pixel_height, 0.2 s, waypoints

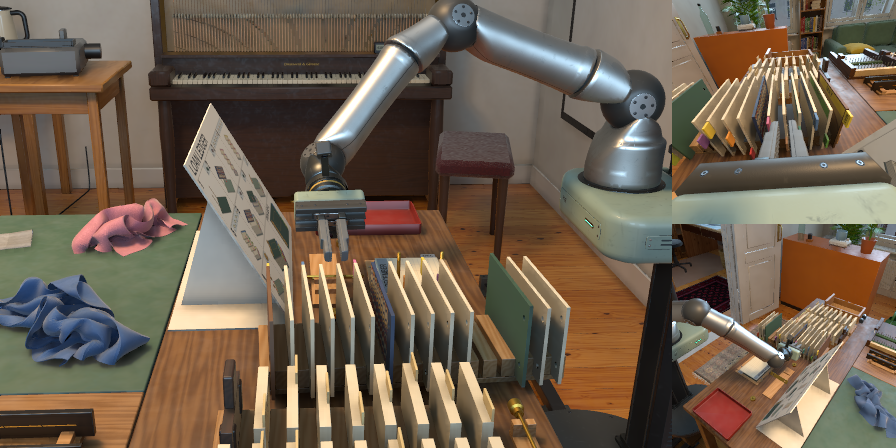R 2 449 1070, 10 34 -93, -99 0 -11, 13. Base. Camera 575, 0 35 94, 100 -1 0

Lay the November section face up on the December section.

R335252125500500500500 B500500500
